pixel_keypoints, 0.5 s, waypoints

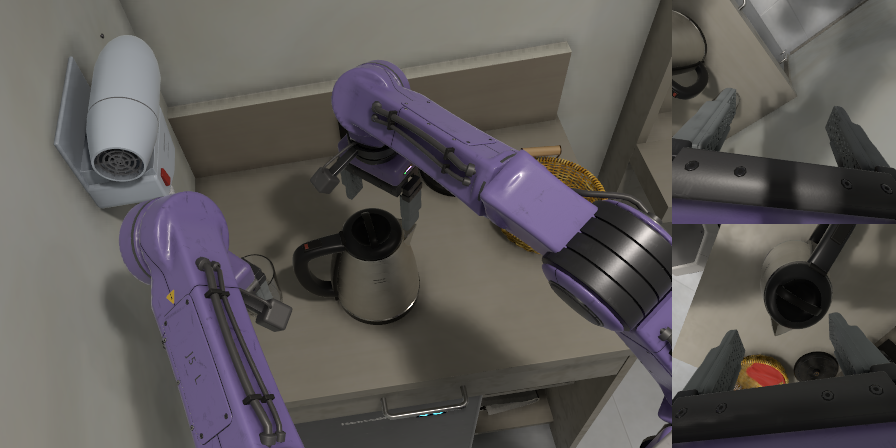R 65 -30 935, 11 56 82, -78 -46 42, 88. L -120 131 748, 11 56 82, -61 69 -39, 94. Camera 1023, -11 -56 -82

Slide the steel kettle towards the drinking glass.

R493403509519514507488451510 L367593500
